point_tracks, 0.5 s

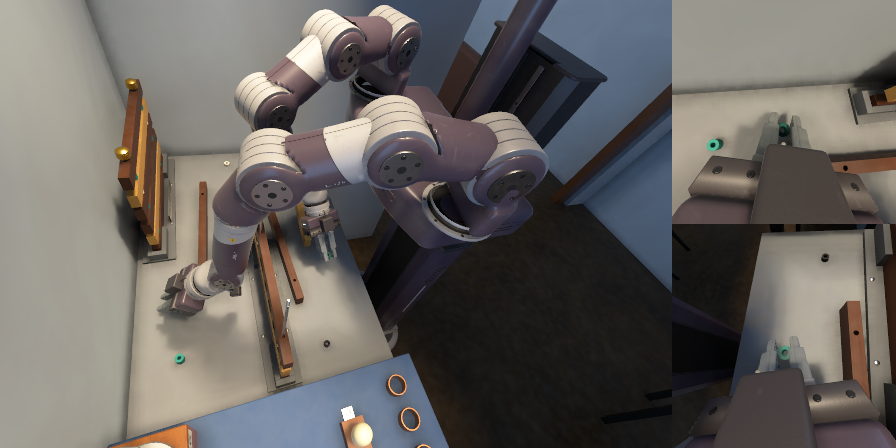R -22 86 872, 21 94 28, -82 32 -47, 18. L -384 180 705, -78 42 47, -4 -78 62, 18. Base. Camera 1522, 19 -62 -76
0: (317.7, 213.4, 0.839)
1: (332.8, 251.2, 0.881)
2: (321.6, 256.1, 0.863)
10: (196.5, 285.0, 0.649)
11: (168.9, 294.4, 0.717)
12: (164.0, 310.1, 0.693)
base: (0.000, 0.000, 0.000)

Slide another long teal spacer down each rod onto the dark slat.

0: (310.9, 186.2, 0.741)
1: (330.0, 230.6, 0.775)
2: (318.7, 235.0, 0.763)
10: (199.1, 285.7, 0.545)
11: (172.6, 290.0, 0.624)
12: (163.2, 304.1, 0.602)
